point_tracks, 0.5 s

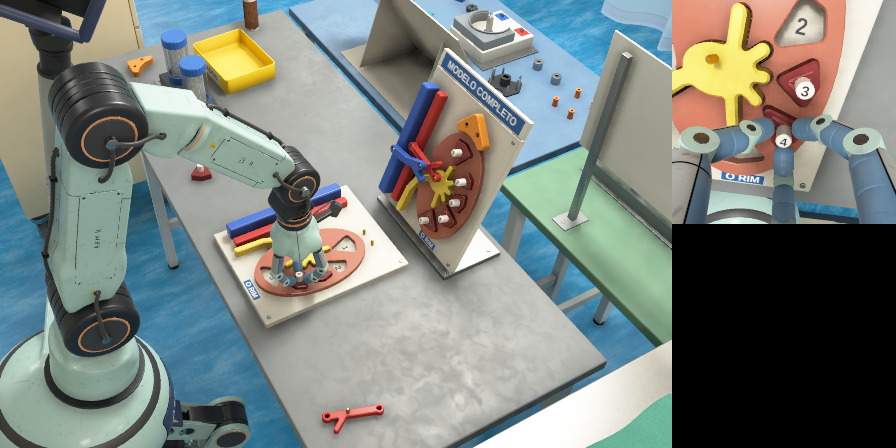R -68 93 1363, 2 68 74, 17 72 -67, 18, tips 0 -18 146, 14 8 146, -15 8 146. Base. Camera 1104, 0 -68 -73
0: (294.4, 229.8, 1.275)
1: (296.7, 265.6, 1.376)
2: (299.4, 281.4, 1.350)
3: (0.000, -0.018, 0.146)
4: (0.014, 0.008, 0.146)
5: (-0.015, 0.008, 0.146)
base: (0.000, 0.000, 0.000)

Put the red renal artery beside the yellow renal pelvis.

0: (294.1, 225.7, 1.265)
1: (296.3, 260.1, 1.369)
2: (299.8, 279.4, 1.338)
3: (0.000, -0.021, 0.146)
4: (0.018, 0.011, 0.146)
5: (-0.018, 0.010, 0.146)
